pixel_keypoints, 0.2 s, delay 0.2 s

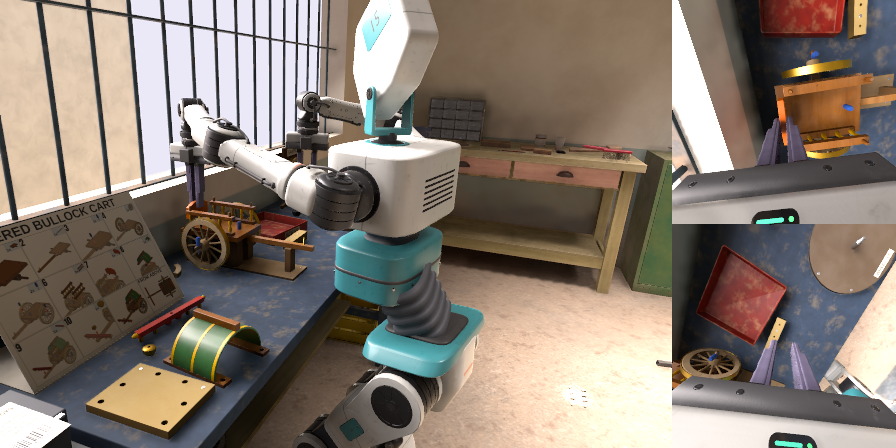R -94 -121 1499, -4 95 30, 100 7 -7, 26. L -399 -62 1356, -4 95 30, 94 14 -32, 10. Base. Camera 1334, 4 -95 -31

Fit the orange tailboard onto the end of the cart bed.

R471385500 L359406501364469502359467500 B500500500
